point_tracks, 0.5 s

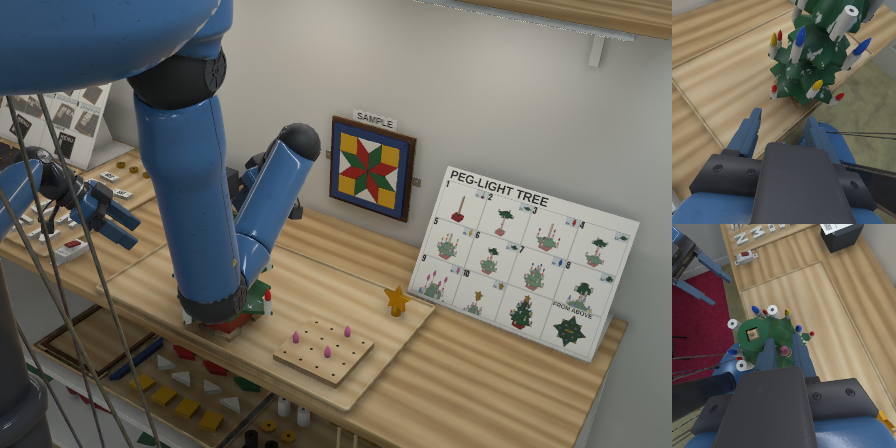R -176 -44 1414, -50 41 76, 67 -37 64, 24. L -415 17 1465, 68 56 47, 15 52 -84, 62. Base. Camera 989, 4 -85 -52
0: (271.7, 171.7, 1.323)
1: (236.3, 204.3, 1.400)
2: (253.5, 196.4, 1.428)
10: (79.5, 197.0, 1.409)
11: (127.8, 242.4, 1.430)
12: (131.5, 220.9, 1.499)
base: (0.000, 0.000, 0.000)

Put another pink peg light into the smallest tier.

0: (289.0, 166.9, 1.298)
1: (255.3, 202.4, 1.377)
2: (273.5, 195.1, 1.404)
10: (79.3, 197.0, 1.408)
11: (127.7, 242.4, 1.430)
12: (131.4, 220.9, 1.499)
